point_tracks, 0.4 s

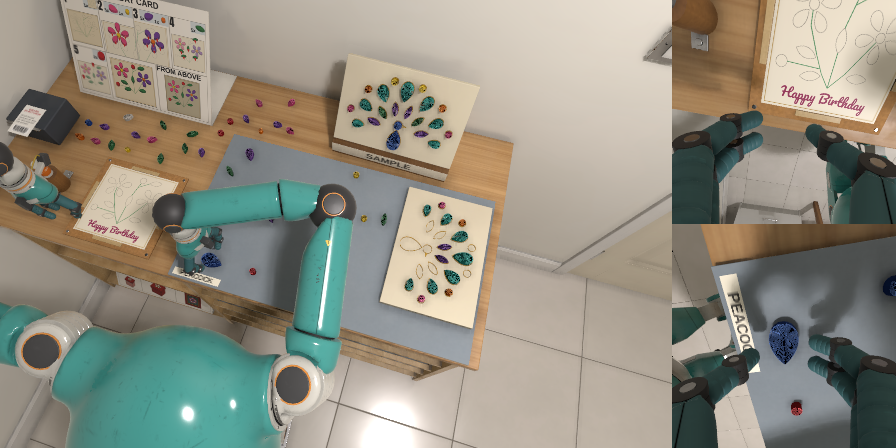R -307 74 1013, -1 40 91, 37 -85 38, 46, tips 0 -32 146, 12 31 147, -12 31 147. L -632 -28 991, -1 39 92, 99 13 -5, 40, tips 0 29 145, 12 -28 147, -12 -28 147. Base. Camera 1812, 1 -40 -92
0: (190.4, 235.1, 0.903)
1: (198.9, 266.5, 1.000)
2: (212.4, 242.2, 1.025)
3: (0.000, -0.032, 0.146)
4: (0.012, 0.031, 0.147)
5: (-0.012, 0.031, 0.147)
10: (29.0, 186.8, 0.880)
11: (75.2, 212.8, 0.989)
12: (50.4, 209.4, 0.992)
13: (0.000, 0.029, 0.145)
14: (0.012, -0.028, 0.147)
15: (-0.012, -0.028, 0.147)
base: (0.000, 0.000, 0.000)

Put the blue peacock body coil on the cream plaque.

0: (190.9, 238.1, 0.919)
1: (200.0, 267.4, 1.018)
2: (211.8, 246.0, 1.040)
3: (0.000, -0.030, 0.146)
4: (0.012, 0.029, 0.147)
5: (-0.012, 0.028, 0.147)
10: (29.1, 186.8, 0.880)
11: (75.2, 212.8, 0.989)
12: (50.4, 209.3, 0.992)
13: (0.000, 0.030, 0.146)
